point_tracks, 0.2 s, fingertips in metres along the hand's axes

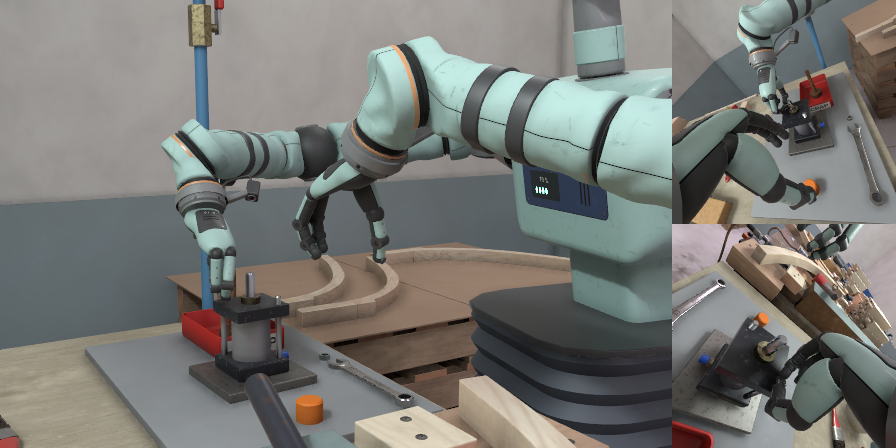R -142 95 927, 1 99 17, 31 15 -94, 3, tips 14 27 90, 15 49 91, 5 37 57. L 12 27 788, 13 92 37, 86 8 -51, 60, tips 12 -3 104, 20 -76 105, 5 -75 105. Base. Camera 346, 0 -99 -15
0: (217.5, 204.0, 0.907)
1: (219.2, 297.3, 0.938)
2: (222.3, 302.0, 0.916)
3 thumb: (0.014, 0.027, 0.090)
4 index: (0.015, 0.049, 0.091)
5 middle: (0.005, 0.037, 0.057)
10: (331.3, 139.1, 0.744)
11: (380.3, 252.2, 0.768)
12: (314.7, 245.0, 0.808)
13 thumb: (0.012, -0.003, 0.104)
14 index: (0.020, -0.076, 0.105)
15 middle: (0.005, -0.075, 0.105)
base: (0.000, 0.000, 0.000)

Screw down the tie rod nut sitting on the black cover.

0: (216.7, 204.2, 0.910)
1: (221.6, 297.8, 0.938)
2: (218.6, 302.0, 0.918)
3 thumb: (0.016, 0.036, 0.087)
4 index: (0.017, 0.038, 0.086)
5 middle: (0.005, 0.037, 0.055)
10: (331.2, 139.1, 0.744)
11: (380.3, 252.2, 0.767)
12: (314.6, 245.1, 0.808)
15 middle: (0.005, -0.076, 0.105)
